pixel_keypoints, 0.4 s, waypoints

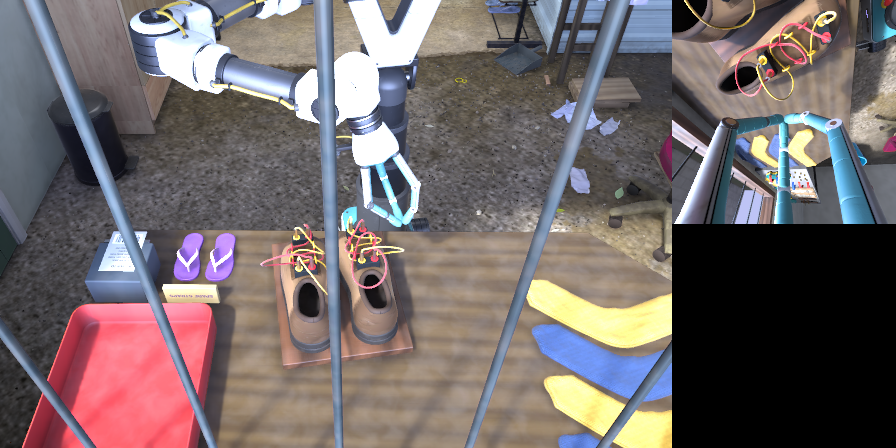R 123 -10 1134, 34 78 52, 72 -57 38, 1, tips 0 -7 199, 6 3 200, -6 3 200. Base. Camera 1835, -2 -69 -72

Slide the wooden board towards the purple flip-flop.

R589437525582515532587509533t500501500i500500500m501500500 B500500500
